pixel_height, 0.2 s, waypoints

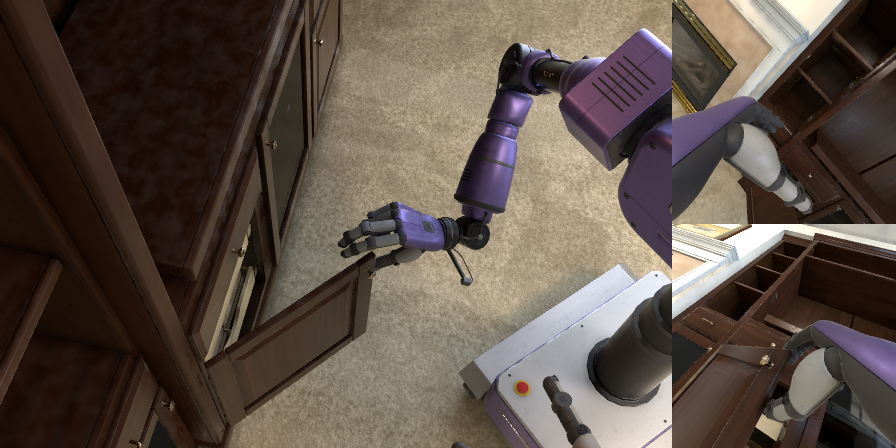R 80 1709 915, -92 35 -21, -34 -94 -8, 110, tips 26 13 218, 42 150 219, 11 150 219, -17 70 116, -37 69 105. L 308 1216 341, -55 17 82, 82 -5 57, 168, tips 26 18 216, 37 -182 218, 7 -183 219, -22 -184 213, -49 -181 180. Camera 1872, 1 86 51, 100 -1 0

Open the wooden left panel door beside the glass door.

R375287163500493496501t499499500i500500500m500500500r500499499l500500500 L508421657500500500500t500500500r500500500
